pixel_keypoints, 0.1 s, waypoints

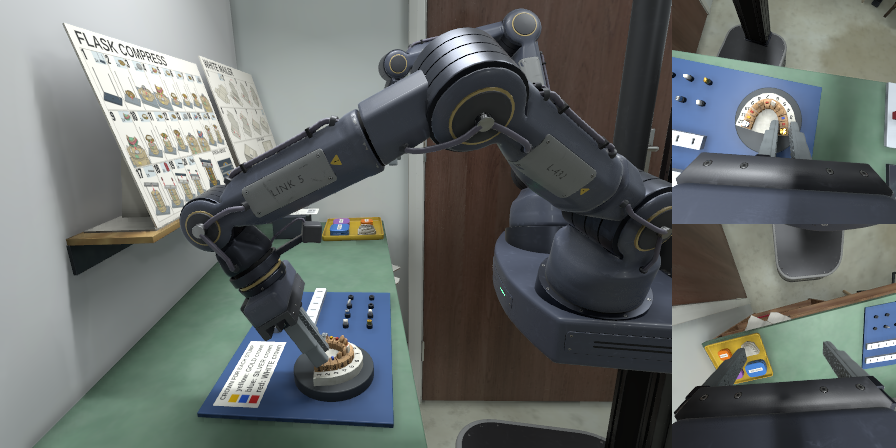R 154 -172 990, 5 96 27, -23 27 -93, 110. L -24 172 516, 54 81 22, -1 27 -96, 15. Camera 368, -5 -96 -27

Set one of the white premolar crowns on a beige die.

R557329500 L430584501481697505482677496
